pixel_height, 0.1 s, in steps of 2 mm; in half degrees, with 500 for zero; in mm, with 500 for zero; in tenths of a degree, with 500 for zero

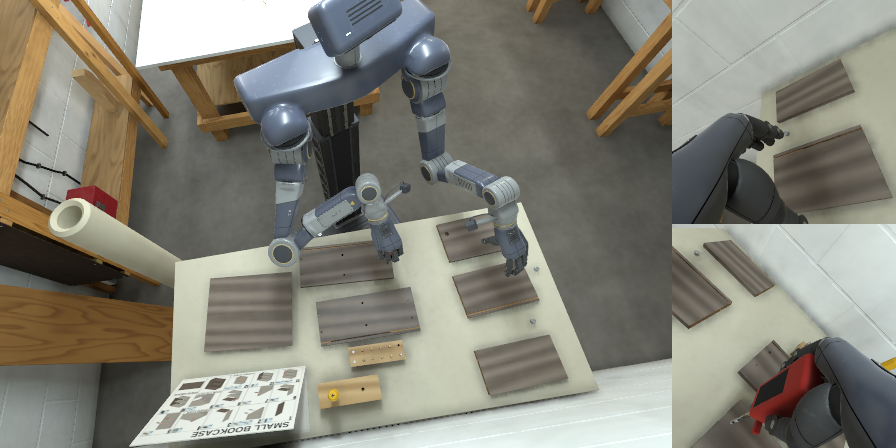R 89 1037 367, 4 100 1, 41 -1 -91, 35, tips 14 23 124, 22 73 126, 4 74 125, -13 64 121, -28 68 109. L 400 1031 325, 0 100 0, -48 0 88, 96, tips 15 12 123, 21 -106 124, 4 -106 125, -13 -107 122, -28 -104 102. Base. Camera 2031, -7 91 40, 100 8 0

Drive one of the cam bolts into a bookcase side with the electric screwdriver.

R390247494500500500485t505549475i498468488m501480493r500499500l500501500 L496256500500500500500
